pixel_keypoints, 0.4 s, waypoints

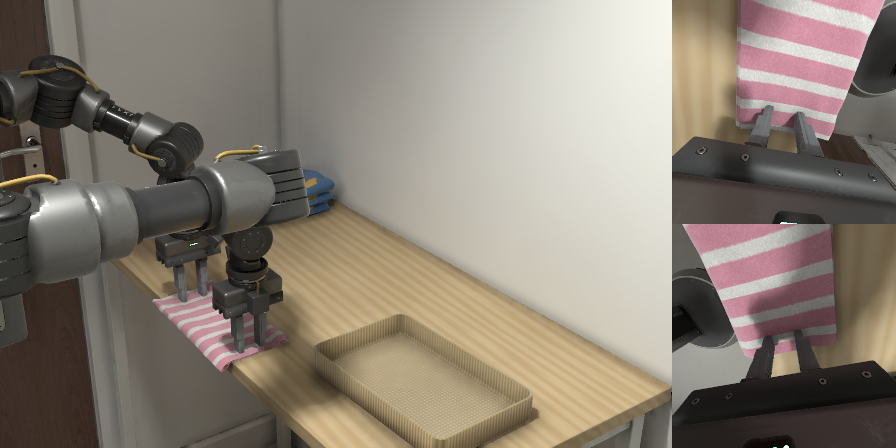R -149 201 1642, -1 90 44, 82 -24 52, 29. L -271 128 1808, 3 92 38, -82 24 -52, 30. Base. Camera 867, 0 -91 -41

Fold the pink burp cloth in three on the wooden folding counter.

R409585499397684498424669500 L349514499341608498367596500 B500500500
